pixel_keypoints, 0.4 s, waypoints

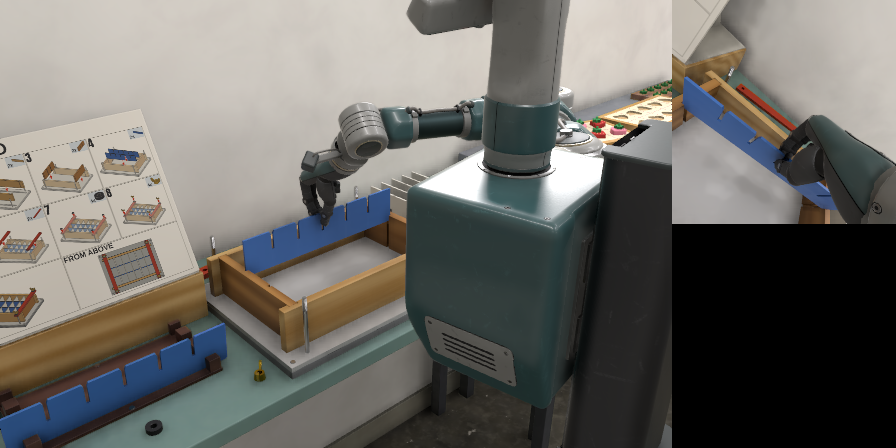R -27 -11 1270, 5 87 49, -67 -33 66, 0, tips 14 39 124, 19 54 124, 5 53 125, -10 40 66, -21 39 59. Base. Camera 660, -3 -90 -43

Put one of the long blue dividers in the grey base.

R480410503t501512495i500493497m500496498r500500500l500500500 B500500500
